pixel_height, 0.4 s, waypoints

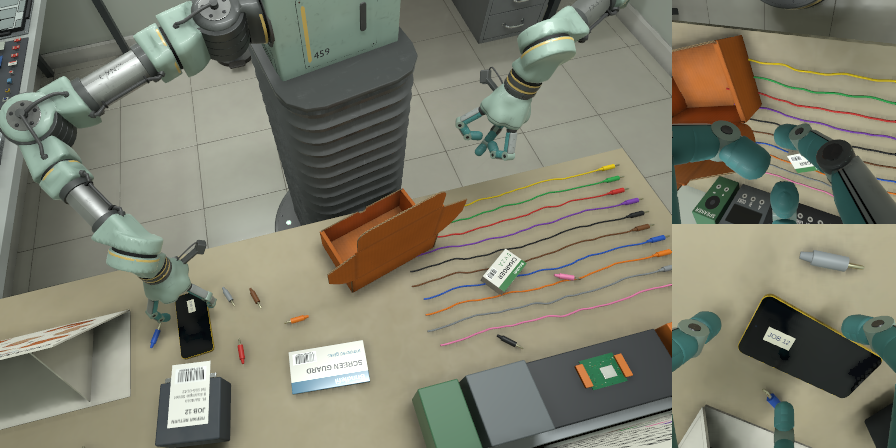R -384 884 326, 0 100 0, 28 0 -96, 97, tips 0 -60 147, 48 28 147, -48 28 147. L 251 739 581, -27 95 -15, 63 29 72, 9, tips 0 0 147, 17 -10 108, -17 -9 109. Base. Camera 944, -6 87 49, 100 7 0

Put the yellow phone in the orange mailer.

R190307014499500500501t500502499i502500500m498501500 L479149205t500500501i499500500m500500500 B500500500
